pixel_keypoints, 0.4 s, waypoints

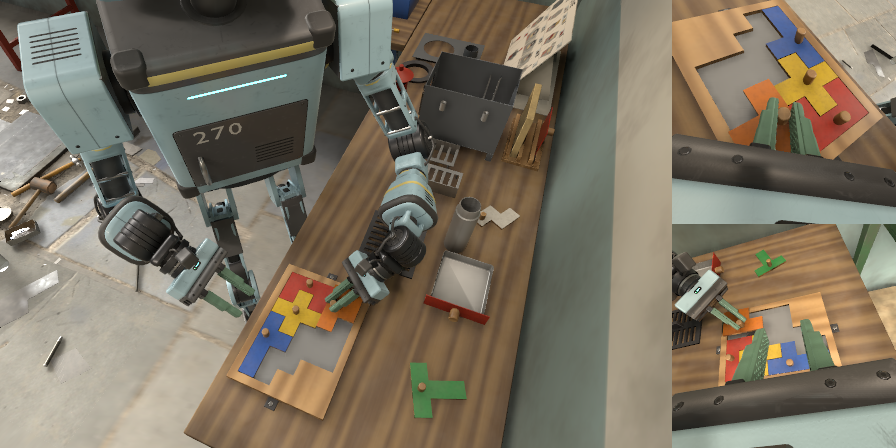R -178 144 795, 75 59 29, -38 75 -55, 37. L -6 179 961, -73 63 27, -42 -73 54, 15. Base. Camera 940, 0 -59 -80

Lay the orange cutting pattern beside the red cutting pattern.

R352558501412594500397632500 L535572509494613505498623513 B500500500
